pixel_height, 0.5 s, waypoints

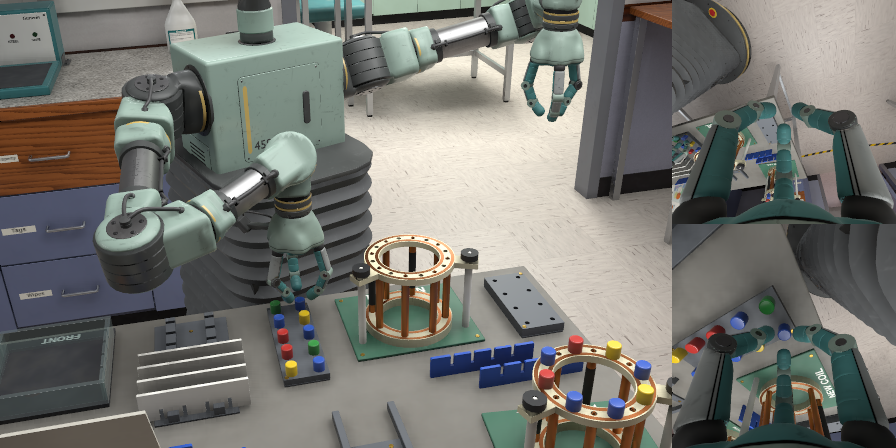R -86 679 1056, 0 100 0, 72 0 69, 26, tips 0 -21 147, 18 10 146, -18 10 147. L 375 460 1294, 0 100 0, 91 0 41, 22, tips 0 19 147, 16 -10 146, -16 -9 147. Base. Camera 730, -2 47 88, 100 3 0

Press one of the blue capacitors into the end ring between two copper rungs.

R299299031501500500501t500500500i501500500m500500500 L550109269500500500501i500500500m501500500 B499500500
